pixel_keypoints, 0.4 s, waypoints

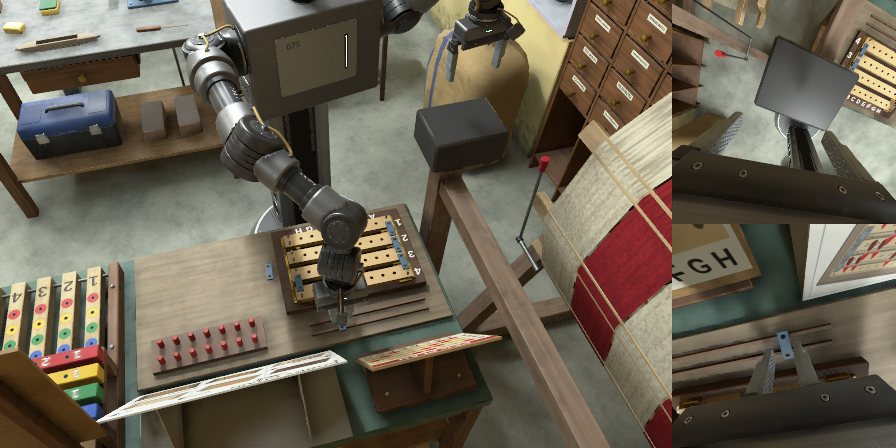R 12 204 1219, 2 63 78, -97 20 -14, 26. L 309 -349 1219, 2 63 78, -92 32 -24, 110. Base. Camera 1129, -2 -63 -78

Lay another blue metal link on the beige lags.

R503600514514637513494644513 L646194500 B500500500
